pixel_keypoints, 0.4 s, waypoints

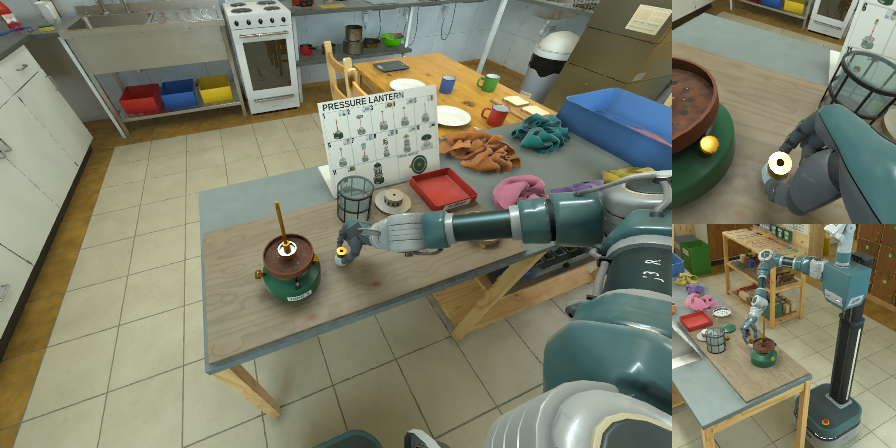R 17 72 694, -40 68 61, -26 -72 64, 18, tips 15 24 124, 15 69 125, 7 45 64, -10 42 57, -22 41 51. Base. Head -20 48. Camera 625, 0 -67 -74

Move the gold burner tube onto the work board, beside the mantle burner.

R526474447506537448500516457t500498500i500504501m500499511r500499510l501498508 B500500500
